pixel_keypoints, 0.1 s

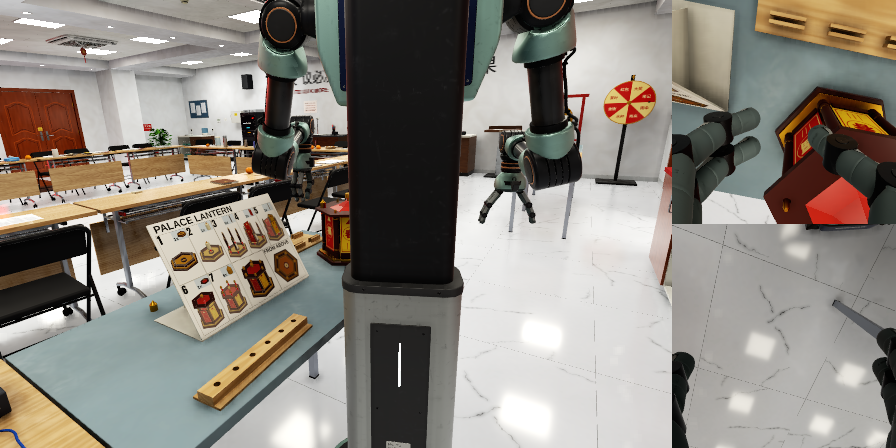R 534 -17 1173, 3 96 28, -98 -2 18, 126, tips 0 -75 146, 12 74 147, -12 74 147. L -112 -97 1296, 0 97 23, 42 -21 88, 34, tips 0 26 145, 12 -25 147, -12 -25 146. Base. Camera 1249, -3 -96 -28

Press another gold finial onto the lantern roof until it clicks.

R672434501693491501644490500i500500500m500500500 L465406498470456501461460494t500500500i500500499m500500500 B500500500
